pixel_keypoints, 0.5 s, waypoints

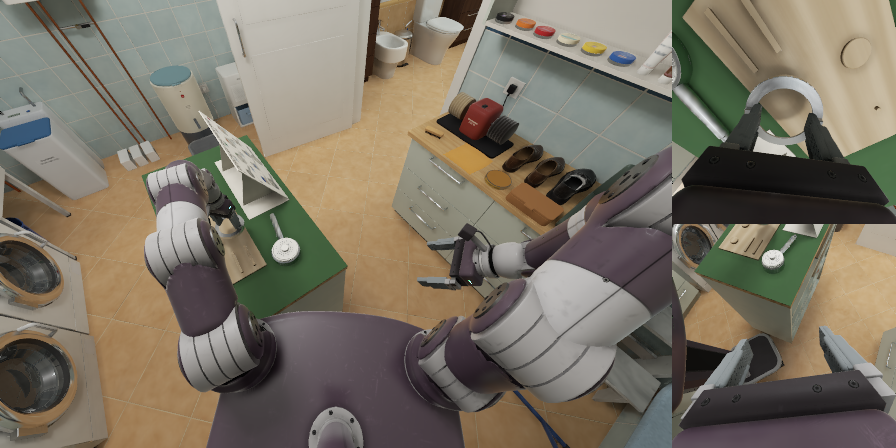R 235 99 629, -61 15 78, 40 -79 46, 94. L -404 -4 934, 1 56 83, -98 -18 13, 61. Base. Camera 871, 0 -55 -83

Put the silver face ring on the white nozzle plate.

R641555500586587500596529500 L389471488388503480414499498 B500500500
